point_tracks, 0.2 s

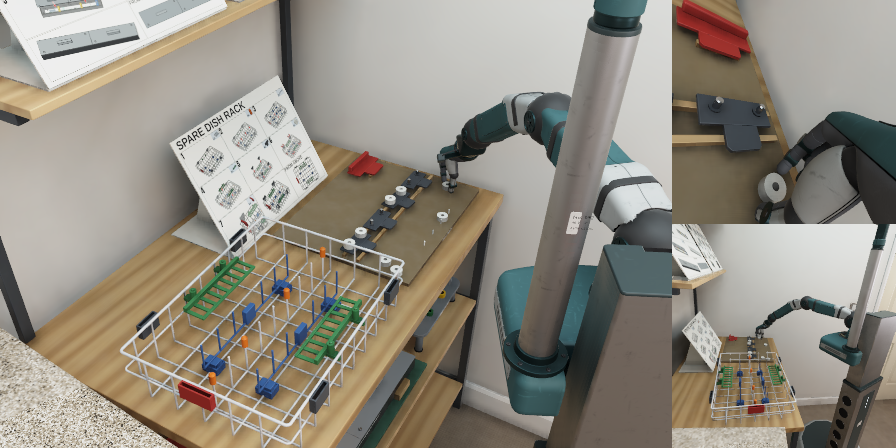R 293 -109 1808, 0 81 59, -20 -58 79, 21, tips 15 22 125, 16 72 126, 6 43 74. Base. Camera 998, 0 -81 -58
0: (451.4, 141.6, 1.737)
1: (449.3, 185.9, 1.791)
2: (444.1, 177.6, 1.824)
3: (0.015, 0.022, 0.125)
4: (0.016, 0.072, 0.126)
5: (0.006, 0.043, 0.074)
base: (0.000, 0.000, 0.000)

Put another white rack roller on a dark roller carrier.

0: (451.2, 142.2, 1.738)
1: (449.2, 186.4, 1.792)
2: (444.0, 178.0, 1.825)
3: (0.015, 0.021, 0.125)
4: (0.015, 0.073, 0.126)
